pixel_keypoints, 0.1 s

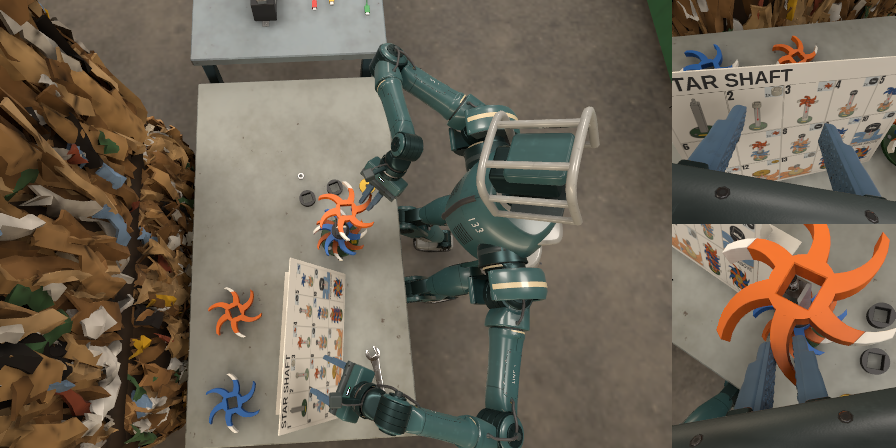R 84 -58 1132, -40 60 69, -71 -68 18, 17. L -30 347 957, -67 -8 74, 38 -89 24, 66. Base. Camera 1332, 1 -26 -97

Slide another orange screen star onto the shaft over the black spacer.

R552429498533477499527470497 L523755500 B500500500
